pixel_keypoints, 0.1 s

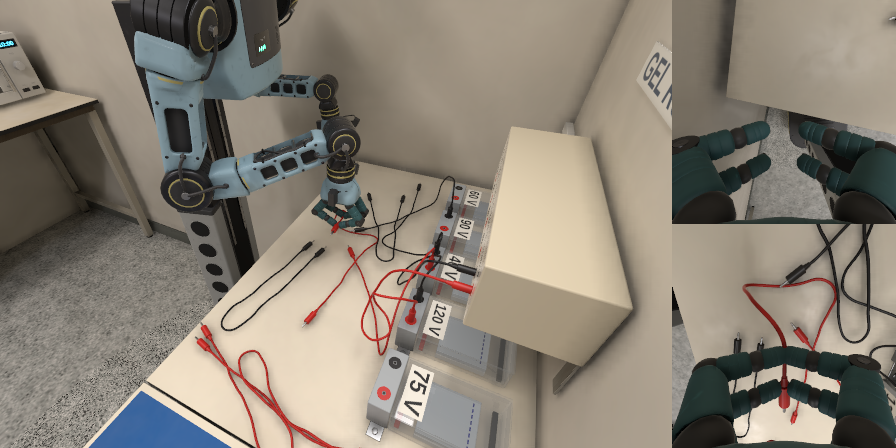R 11 4 788, 1 78 63, 92 25 -31, 0, tips 19 -4 107, 19 5 107, -19 10 106, -19 -10 107. L 2 -231 1124, 14 79 59, -23 61 -76, 24, tips 19 20 109, 19 -20 109, -19 -20 109, -19 20 109. Base. Camera 580, -2 -78 -63

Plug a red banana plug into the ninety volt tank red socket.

R501435499496497501507501498t500513487i500480477m500479479r500521478 L492344500496401496500391503t500500500i500500500m500499500r500500500 B473492545
